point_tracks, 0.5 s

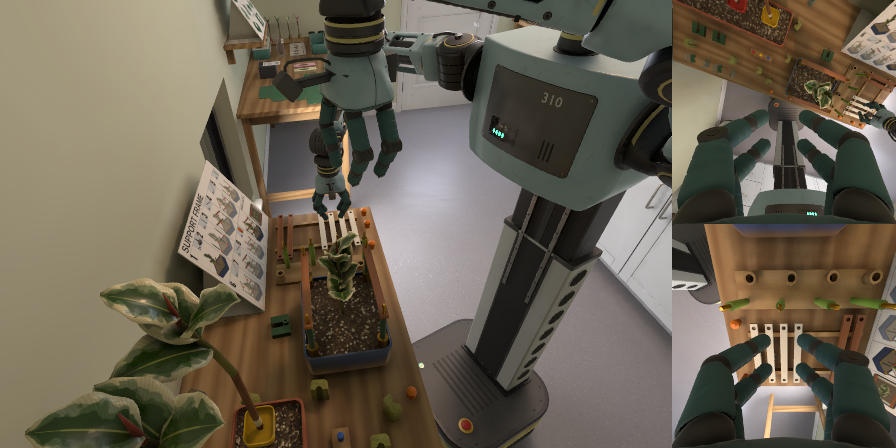R -10 -37 1056, 7 76 64, -99 12 -4, 27, tips 18 -21 131, 19 21 131, -19 21 131, -19 -21 131. L 27 -79 458, 6 76 65, -45 -56 70, 30, tips 19 23 131, 19 -23 131, -19 -23 131, -19 23 131. Base. Camera 834, -6 -76 -65
0: (328.2, 175.4, 0.979)
1: (339.4, 209.2, 1.057)
2: (323.6, 211.2, 1.055)
3: (0.018, -0.021, 0.131)
4: (0.019, 0.021, 0.131)
5: (-0.019, 0.021, 0.131)
6: (-0.019, -0.021, 0.131)
10: (354.3, 61.5, 0.380)
11: (347.3, 152.5, 0.475)
12: (366.8, 169.9, 0.440)
13: (0.019, 0.023, 0.131)
14: (0.019, -0.023, 0.131)
15: (-0.019, -0.023, 0.131)
16: (-0.019, 0.023, 0.131)
base: (0.000, 0.000, 0.000)

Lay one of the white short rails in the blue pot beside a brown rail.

0: (315.6, 189.2, 1.089)
1: (326.4, 218.8, 1.167)
2: (311.9, 220.5, 1.165)
4: (0.019, 0.022, 0.131)
5: (-0.019, 0.022, 0.131)
6: (-0.019, -0.022, 0.131)
10: (353.9, 61.6, 0.380)
11: (347.0, 152.6, 0.475)
12: (366.4, 170.0, 0.441)
13: (0.019, 0.023, 0.130)
14: (0.019, -0.023, 0.132)
15: (-0.019, -0.023, 0.132)
